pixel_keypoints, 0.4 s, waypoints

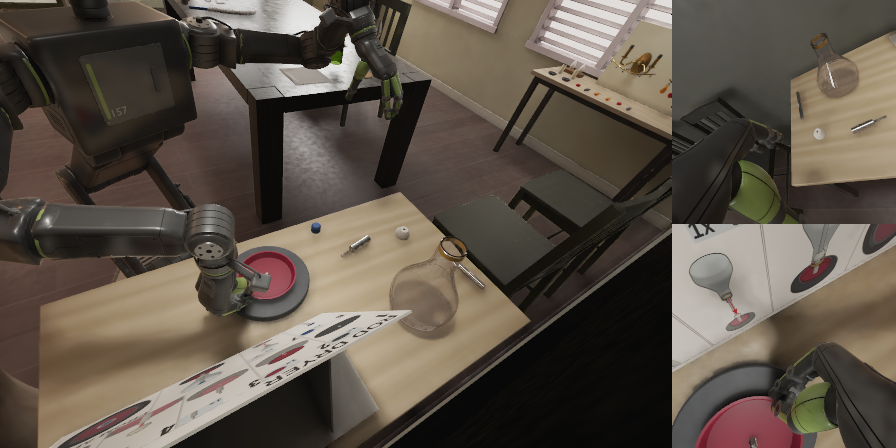R -183 143 638, 25 19 95, -56 83 -2, 0, tips 14 40 124, 24 50 125, 5 52 124, -10 43 56, -22 42 51. L 79 -287 752, -14 69 71, -79 -51 34, 96, tips 15 12 123, 21 -106 124, 4 -106 125, -13 -107 122, -28 -104 102. Base. Camera 1379, 13 -69 -71

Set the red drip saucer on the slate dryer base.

R373605500413597500407609500t502516494i498491496m500495497r500500500l500500500 L543241499512308500552335500
